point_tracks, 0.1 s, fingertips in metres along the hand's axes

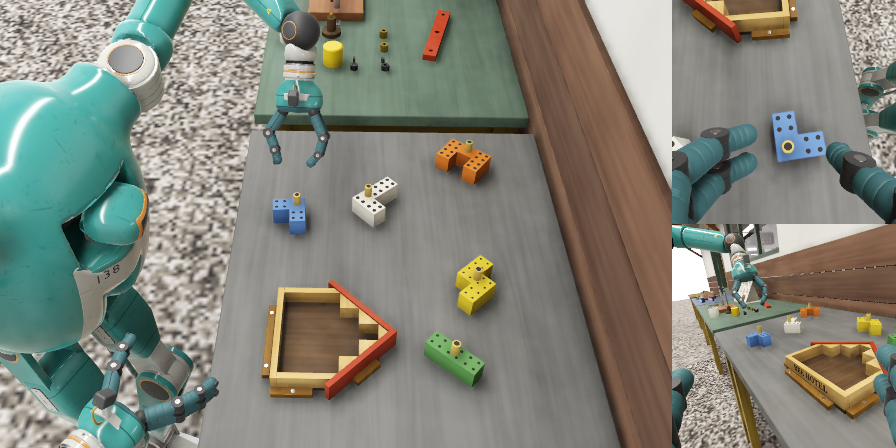R -242 204 1026, 51 -56 65, 86 41 -32, 126, tips 0 -75 146, 12 74 147, -12 74 147. L -74 -128 1374, -4 97 23, -99 -7 13, 49, tips 0 39 146, 12 -27 147, -12 -27 147. Base. Camera 1033, 0 -70 -71
0: (106.2, 428.0, 0.948)
1: (127.3, 342.0, 1.050)
2: (207.1, 390.0, 1.003)
3 thumb: (0.000, -0.075, 0.146)
4 index: (0.012, 0.074, 0.147)
5 middle: (-0.012, 0.074, 0.147)
10: (298.2, 93.0, 1.346)
11: (279.0, 155.4, 1.378)
12: (314.4, 157.4, 1.369)
13 thumb: (0.000, 0.039, 0.146)
14 index: (0.012, -0.027, 0.147)
15 middle: (-0.012, -0.027, 0.147)
base: (0.000, 0.000, 0.000)

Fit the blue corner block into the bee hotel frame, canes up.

0: (106.2, 427.8, 0.948)
1: (127.3, 341.8, 1.049)
2: (207.1, 389.8, 1.003)
10: (300.8, 109.6, 1.365)
11: (283.2, 170.4, 1.397)
12: (310.9, 173.3, 1.387)
13 thumb: (0.000, 0.027, 0.146)
14 index: (0.012, -0.024, 0.147)
15 middle: (-0.012, -0.024, 0.147)
